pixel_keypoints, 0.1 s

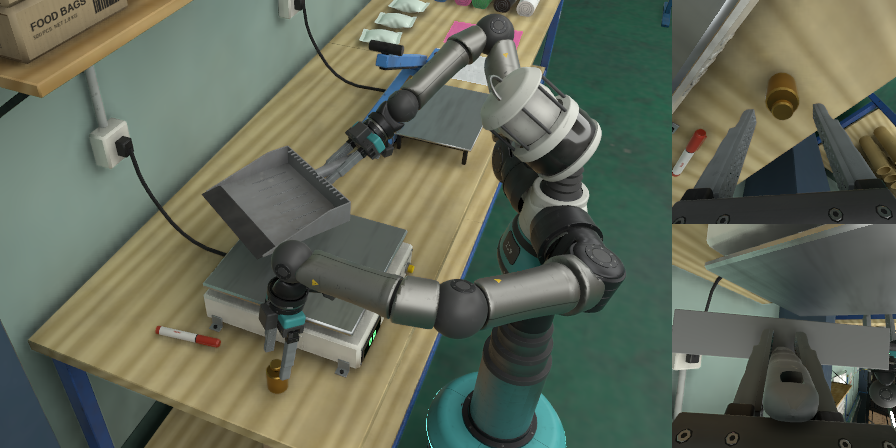R -23 -101 1418, -73 68 -8, 56 54 -63, 22. L -107 244 1199, -16 81 57, 46 57 -68, 60. Camera 1042, 1 -76 -65

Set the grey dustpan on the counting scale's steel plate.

R529373500486424495491432504 L447647517
